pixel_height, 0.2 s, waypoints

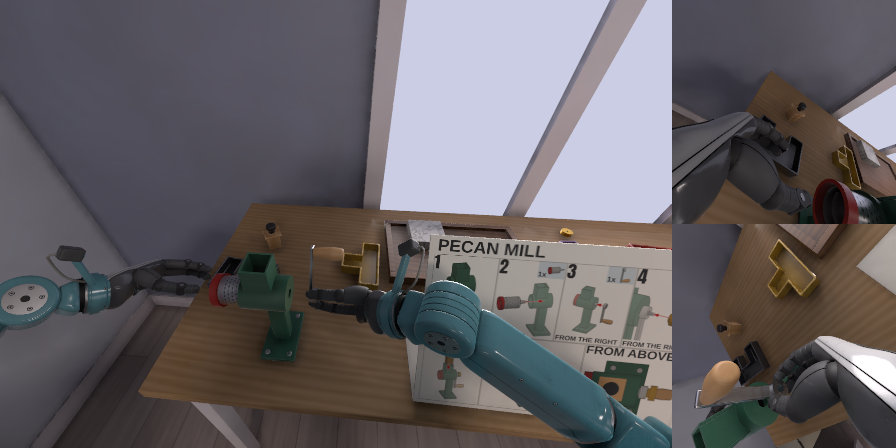R -35 383 278, -97 5 22, 15 89 44, 15, tips 14 33 123, 24 64 125, 3 62 124. L -272 405 331, 95 30 8, 20 -42 -89, 62, tips 15 -8 125, 22 -85 126, 4 -85 125. Base. Head 10 39. Camera 537, 0 62 78, 100 0 0

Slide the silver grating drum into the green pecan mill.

R314295154500500500485t504523491i497482493m500497498 L199281137503507488480t500489500i500509500m500509500 B500500500
